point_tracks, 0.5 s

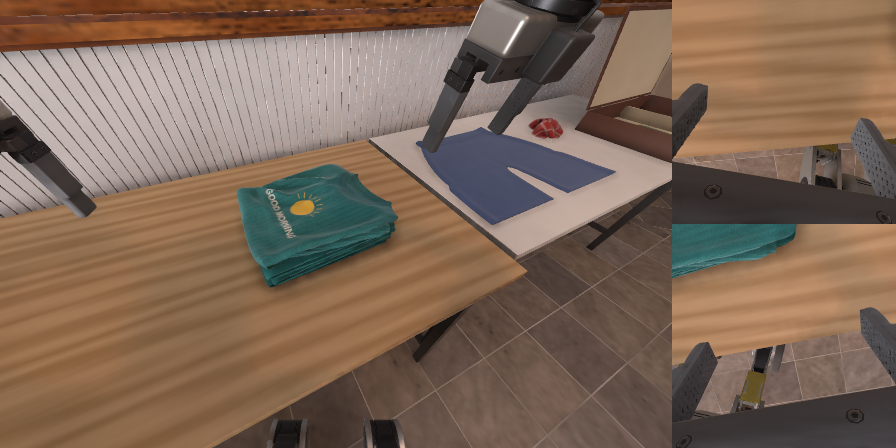R 171 -120 297, -9 56 82, 90 -30 31, 110. L -360 -19 266, 0 71 70, 100 -7 7, 110. Base. Head 0 45. Camera 1257, 0 -71 -71
0: (545.7, 5.8, 0.199)
1: (428.5, 139.8, 0.277)
2: (501.4, 121.7, 0.317)
10: (-120.3, 91.6, 0.182)
11: (84.2, 203.5, 0.270)
12: (-37.4, 210.4, 0.262)
base: (0.000, 0.000, 0.000)
head: (0.001, 0.785)

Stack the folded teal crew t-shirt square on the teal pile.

done
